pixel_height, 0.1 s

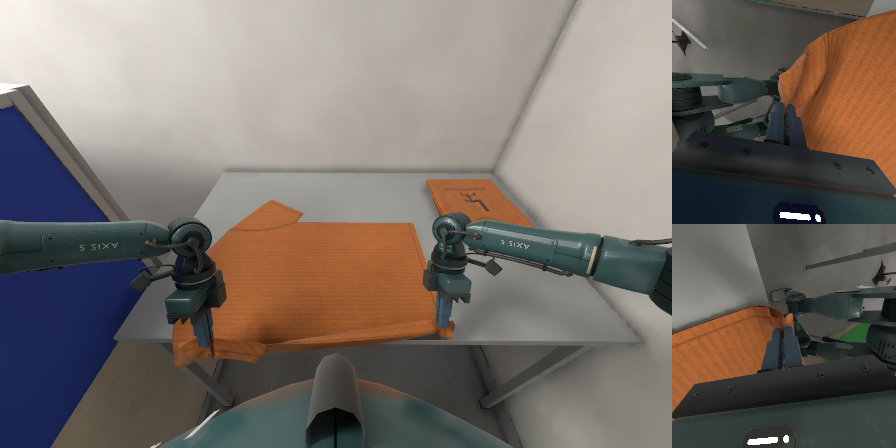R 234 522 262, 0 88 -48, -1 -48 -88, 4. L -254 486 208, -1 90 -44, 0 44 90, 3. Base. Head 0 42. Camera 589, 0 67 74, 100 0 0

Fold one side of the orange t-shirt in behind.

R440315067496500500497 L209325103498500500497 B500500500
